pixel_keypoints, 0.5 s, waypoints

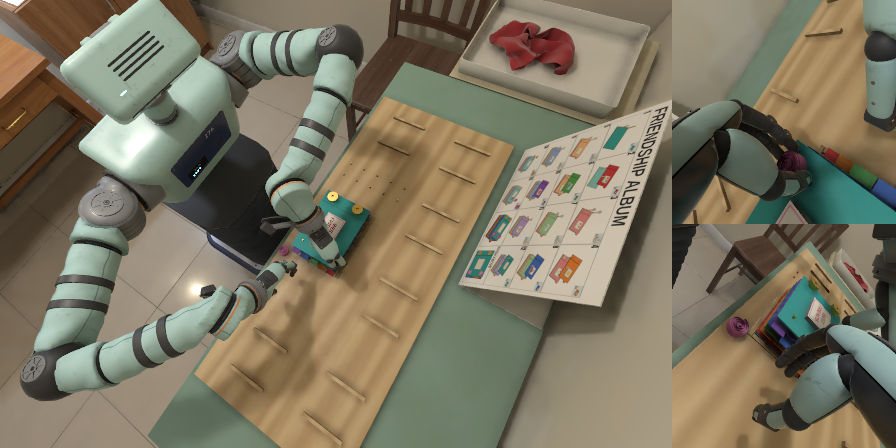R -127 133 721, 12 36 93, 58 -78 23, 42, tips 13 12 104, 18 67 106, 3 67 106. L -14 77 719, 13 35 93, -65 -68 35, 22, tips 15 -20 104, 19 -53 105, 3 -57 104. Base. Camera 1551, -13 -36 -93

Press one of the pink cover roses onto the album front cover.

R426560502434596501453560503t500500500 L489499478488513486506541477t499508500i499485500m501492501 B500500500
